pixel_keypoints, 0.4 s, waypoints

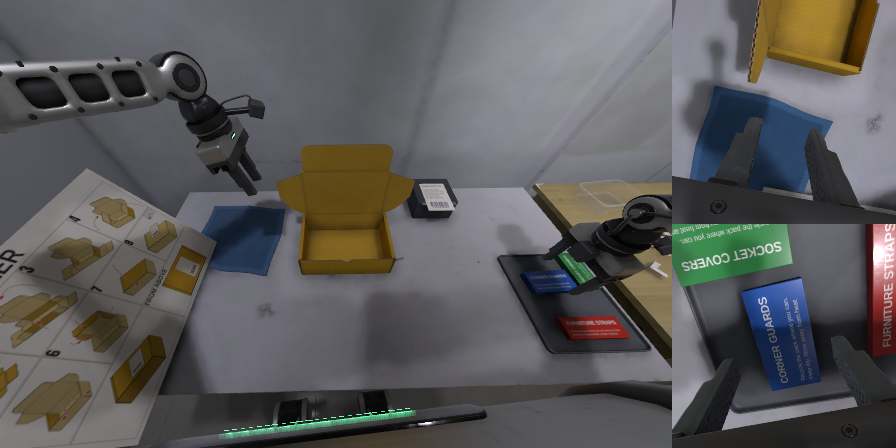R 536 115 530, 0 64 77, 7 77 -64, 79. L -182 -91 490, 26 61 75, 2 77 -63, 38. Base. Head -5 50. Camera 544, 0 -63 -77

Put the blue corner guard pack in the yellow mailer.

R773529494711545495741602495 L380362491413450493419424493 B498500500 E500499
